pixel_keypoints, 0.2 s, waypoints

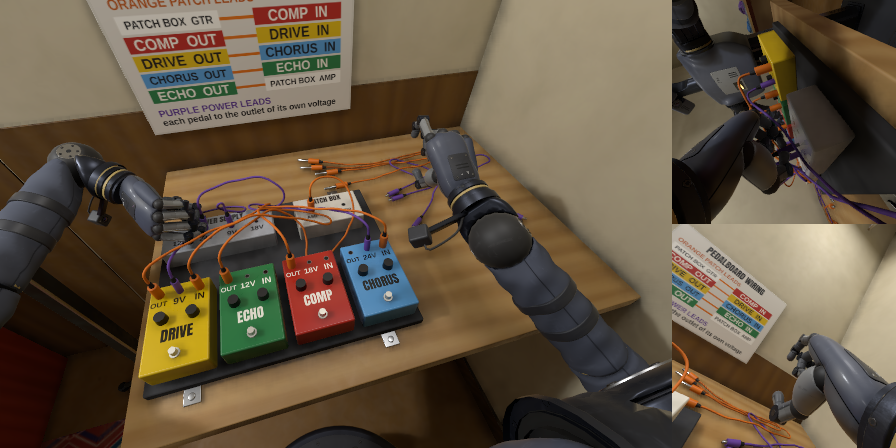R 141 -128 536, -24 -28 93, -13 -94 -32, 34, tips 15 13 110, 15 81 111, 7 43 74, -10 40 66, -22 39 60. L -231 -4 534, 85 5 53, -35 -69 63, 0, tips 17 -36 107, 19 -55 109, 7 -45 63, -10 -43 56, -22 -42 50. Base. Head -16 48. Camera 475, 0 -67 -74

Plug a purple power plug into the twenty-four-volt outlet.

R616400498576417501575368498t499500499i500500499m500500499r500500499l500500500 L291492506371490510372505503t503480487i504520485m500500500r500500500l501500500 B500500500 E504501
